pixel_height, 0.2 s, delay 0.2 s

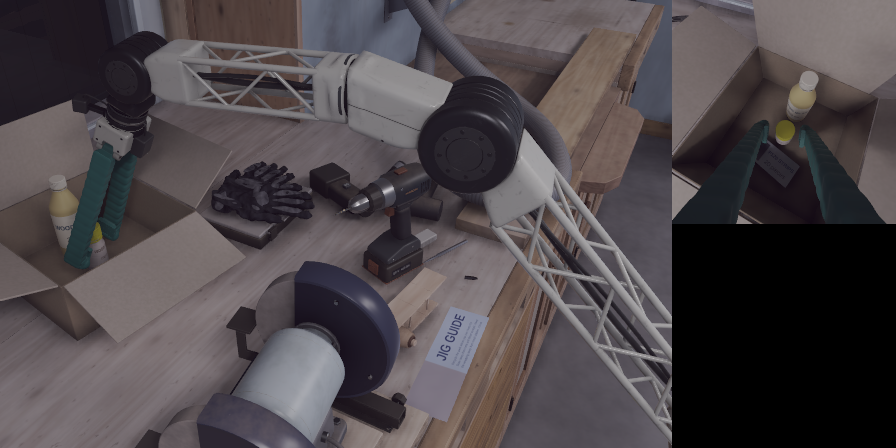R -465 755 1016, -40 91 13, 32 0 95, 70. Camera 822, 0 57 82, 100 0 0

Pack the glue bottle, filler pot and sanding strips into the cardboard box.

R096213135500500500500
